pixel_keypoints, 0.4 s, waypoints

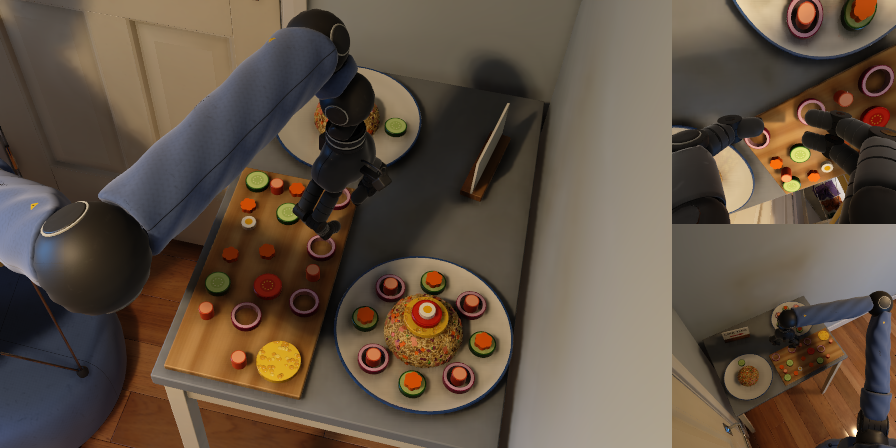R 11 -18 1395, -2 59 81, -71 56 -42, 46, tips 0 -35 158, 15 33 160, -15 33 160. Base. Camera 1181, 2 -60 -80

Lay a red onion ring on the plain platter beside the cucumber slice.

R469528446488582447451609451i500499500m500499500 B500500500
